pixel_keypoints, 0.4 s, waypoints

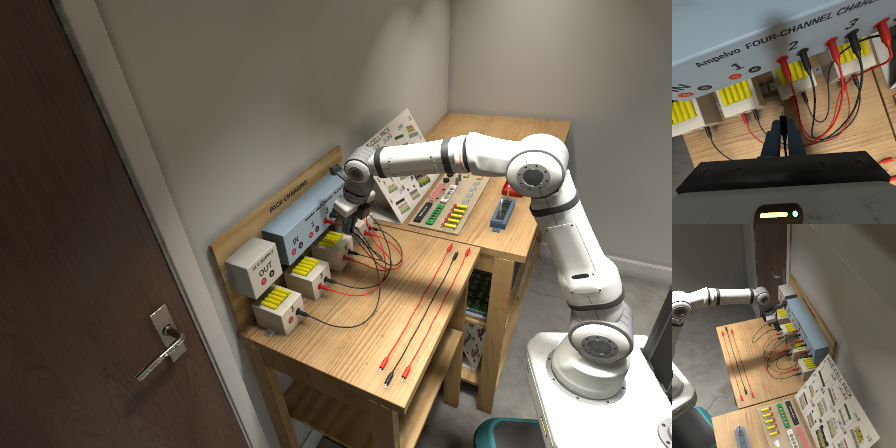R 34 10 1132, -13 66 74, 71 -46 53, 9. Base. Camera 821, -12 -83 -55

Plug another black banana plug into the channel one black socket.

R502457522493508516497503514 B500500500
